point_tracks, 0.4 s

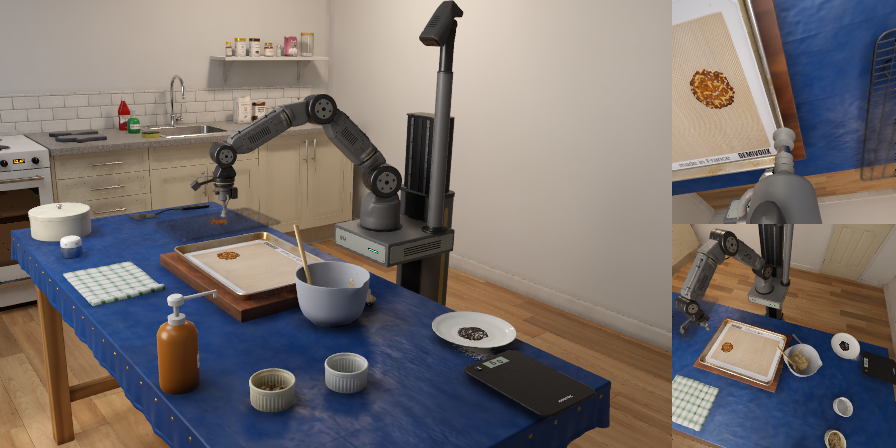R -357 -27 2055, -2 96 28, -61 -23 76, 40. Base. Camera 1538, 2 -96 -28
0: (222.8, 178.0, 2.022)
1: (228.4, 216.7, 2.032)
2: (219.5, 212.6, 2.078)
base: (0.000, 0.000, 0.000)

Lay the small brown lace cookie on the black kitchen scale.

0: (225.2, 186.9, 1.934)
1: (231.0, 227.4, 1.944)
2: (221.7, 222.8, 1.990)
